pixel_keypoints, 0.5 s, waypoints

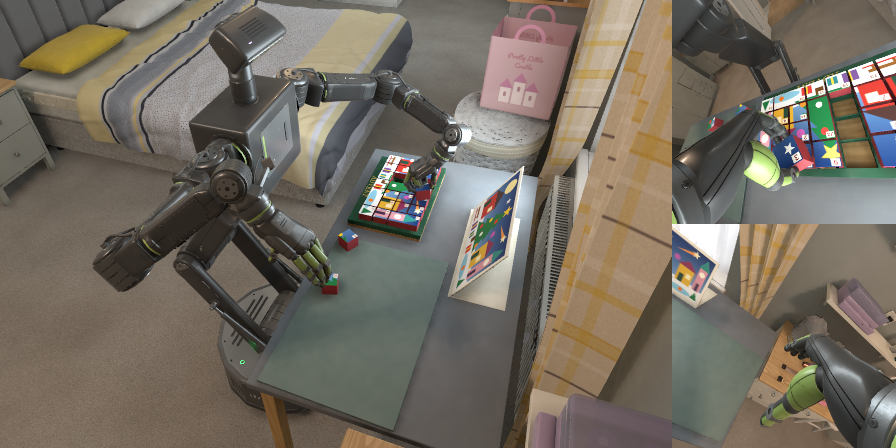R -73 82 994, 4 74 68, 93 22 -29, 96, tips 15 -12 123, 21 106 124, 4 106 125, -13 107 122, -28 104 102. L 278 -121 1635, 13 71 69, 99 -12 -6, 41, tips 15 -18 124, 23 -73 125, 6 -73 125, -10 -43 56, -22 -41 51. Base. Camera 1909, -4 -73 -68

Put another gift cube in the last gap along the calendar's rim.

R456493500t500500500 L588378545596421540583419547t501486498i499507499m500508498r500501501l501501501 B500500500
